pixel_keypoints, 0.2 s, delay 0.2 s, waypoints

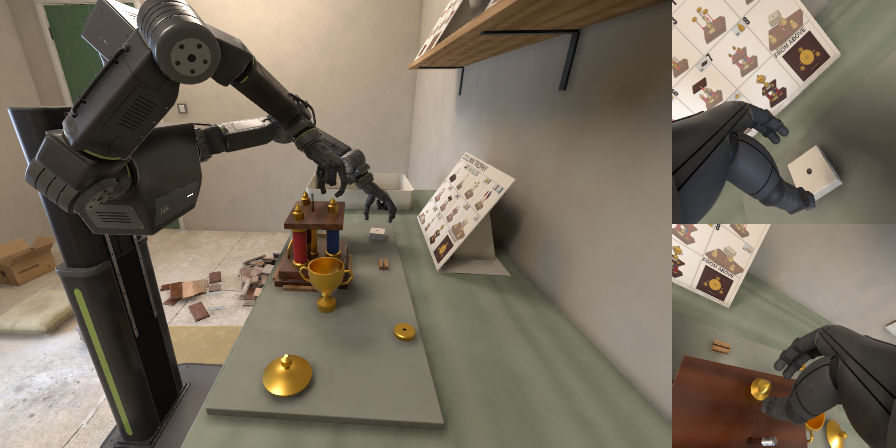R -12 -82 755, 0 93 37, 86 19 -47, 30, tips 12 18 105, 20 61 106, 5 60 106, -8 34 55, -18 33 50. L 140 -20 1006, -1 96 29, -97 -8 21, 63, tips 12 -1 105, 20 -77 105, 5 -77 106, -8 -34 56, -18 -33 50. Base. Camera 440, 0 -93 -37

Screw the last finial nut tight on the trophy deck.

R497387508486460498508462518t500499500i500501500m500501500r500500500l500500500 L543435501530489500552491501t500499500i500500500m500501500r500500499l501500500 B501499500
